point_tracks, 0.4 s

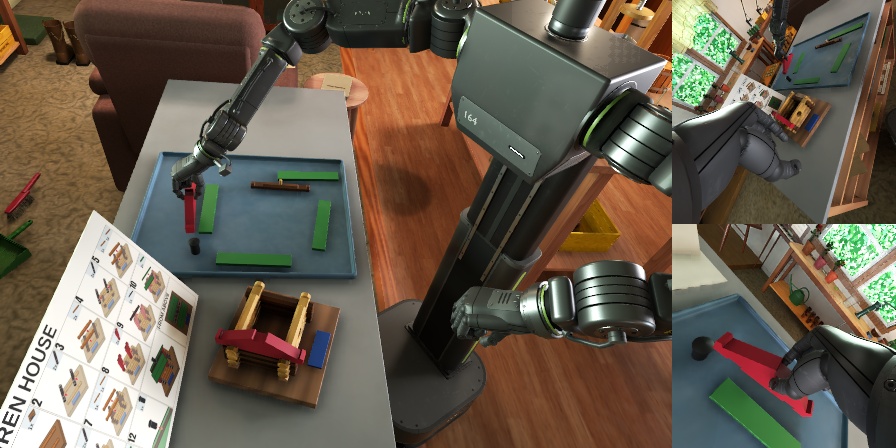R -350 -67 1062, -12 68 73, -97 7 -22, 6, tips 13 26 105, 13 54 105, 6 37 54, -8 33 49, -18 34 44. L 191 153 626, -13 70 70, 84 45 -29, 17, tips 12 -18 104, 12 -60 105, 6 -36 62, -8 -34 55, -18 -33 50. Base. Camera 861, 11 -68 -72
0: (181.9, 155.4, 0.975)
1: (194.5, 194.6, 1.065)
2: (182.9, 195.3, 1.059)
3: (0.013, 0.026, 0.105)
4: (0.013, 0.054, 0.105)
5: (0.006, 0.037, 0.054)
6: (-0.008, 0.033, 0.049)
7: (-0.018, 0.034, 0.044)
10: (504.6, 279.1, 0.542)
11: (482.9, 338.2, 0.620)
12: (458.3, 324.3, 0.631)
13: (0.012, -0.018, 0.104)
14: (0.012, -0.060, 0.105)
15: (0.006, -0.036, 0.062)
16: (-0.008, -0.034, 0.055)
17: (-0.018, -0.033, 0.050)
base: (0.000, 0.000, 0.000)

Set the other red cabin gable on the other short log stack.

0: (205.2, 166.6, 0.902)
1: (215.0, 207.0, 0.993)
2: (206.3, 209.8, 0.984)
3: (0.014, 0.036, 0.102)
4: (0.014, 0.045, 0.102)
5: (0.006, 0.038, 0.053)
6: (-0.008, 0.034, 0.047)
7: (-0.018, 0.034, 0.043)
10: (504.6, 279.1, 0.541)
11: (482.8, 338.2, 0.620)
12: (458.3, 324.4, 0.631)
14: (0.012, -0.061, 0.105)
16: (-0.009, -0.034, 0.055)
